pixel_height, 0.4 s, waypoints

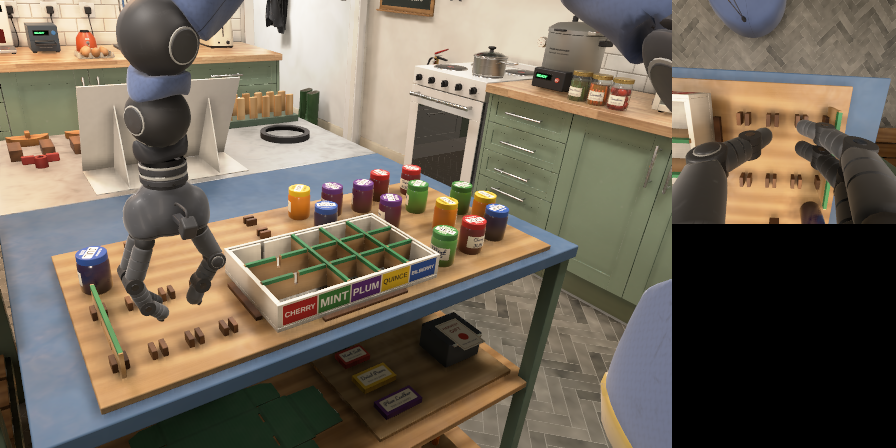R -212 424 624, 0 100 0, -84 -1 -54, 30, tips 0 -27 177, 15 26 178, -15 26 178. Base. Camera 525, 2 43 90, 100 -5 0

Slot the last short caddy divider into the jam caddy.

R110314099500499500500t500500500i500500500m500500500
